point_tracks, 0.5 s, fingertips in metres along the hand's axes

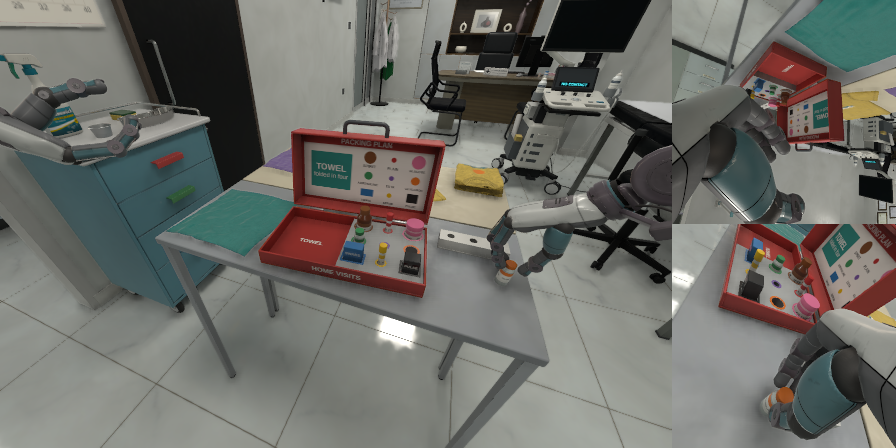R 360 79 533, 0 81 59, -78 -36 51, 19, tips 21 39 154, 30 79 155, 6 77 155. L -379 -195 446, 66 -63 40, -58 -77 -25, 52, tips 21 -22 153, 30 -94 155, 6 -94 154. Base. Head -6 36. Camera 441, 0 -81 -59
0: (540.4, 212.8, 0.462)
1: (524.4, 266.4, 0.523)
2: (502.8, 258.0, 0.543)
3 thumb: (0.021, 0.039, 0.154)
4 index: (0.030, 0.079, 0.155)
5 middle: (0.006, 0.077, 0.155)
10: (31.0, 143.8, 0.398)
11: (93.6, 88.5, 0.437)
12: (127.3, 125.8, 0.455)
13 thumb: (0.021, -0.022, 0.153)
14 index: (0.030, -0.094, 0.155)
15 middle: (0.006, -0.094, 0.154)
base: (0.000, 0.000, 0.000)
head: (-0.106, 0.630)

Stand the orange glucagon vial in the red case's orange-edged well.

0: (539.9, 212.9, 0.462)
1: (518.5, 264.3, 0.528)
2: (507.4, 260.0, 0.538)
3 thumb: (0.021, 0.046, 0.152)
4 index: (0.029, 0.073, 0.154)
5 middle: (0.006, 0.072, 0.154)
10: (30.9, 143.8, 0.398)
11: (93.3, 88.3, 0.437)
12: (127.3, 125.9, 0.455)
13 thumb: (0.022, -0.022, 0.153)
